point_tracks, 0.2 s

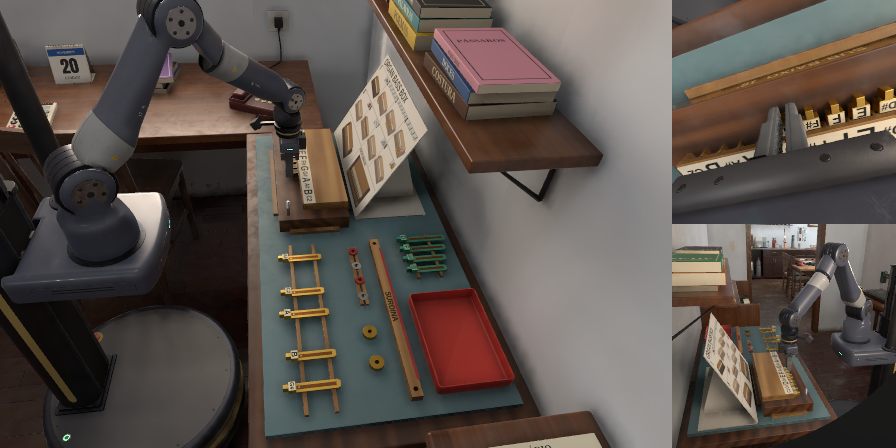R -129 -146 1267, -5 74 67, -14 -67 73, 7. Base. Camera 830, 4 -73 -68
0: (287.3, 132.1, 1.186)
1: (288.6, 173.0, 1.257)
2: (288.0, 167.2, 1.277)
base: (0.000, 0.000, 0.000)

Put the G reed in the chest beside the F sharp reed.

0: (287.3, 131.9, 1.186)
1: (288.5, 172.1, 1.259)
2: (288.0, 167.9, 1.274)
